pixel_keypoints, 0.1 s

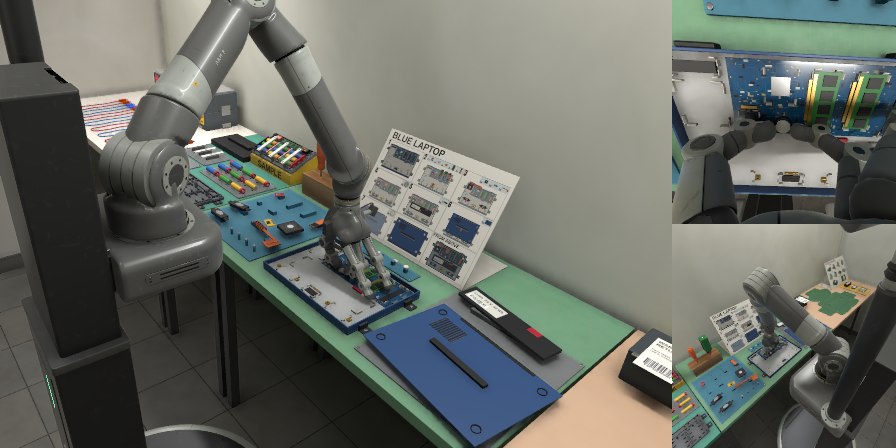R 17 113 1322, -5 88 48, 64 39 -66, 16, tips 0 -22 158, 30 126 155, 0 18 159, -30 126 155. Base. Camera 737, 5 -88 -47

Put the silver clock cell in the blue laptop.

R508502499500559501512571497t500499501i500500500m500500500r500501500 B500500500
